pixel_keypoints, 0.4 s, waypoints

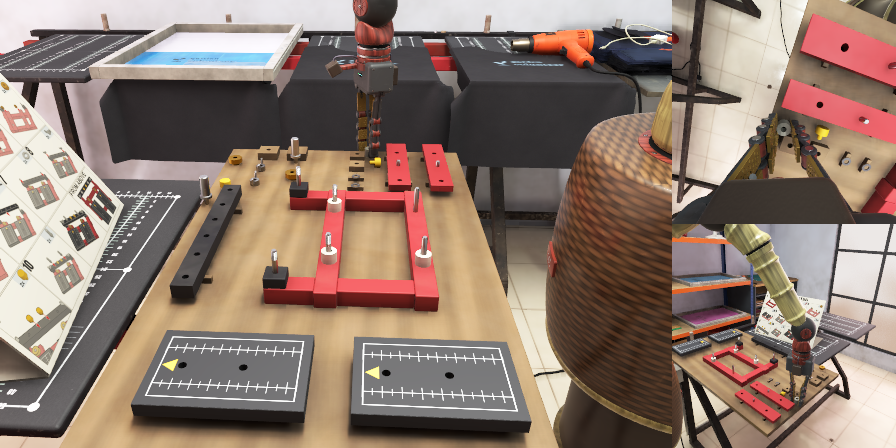R 72 -163 1141, 0 87 50, 31 47 -83, 20. Camera 461, -1 -87 -50

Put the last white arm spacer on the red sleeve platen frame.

R536253472532339471538346475
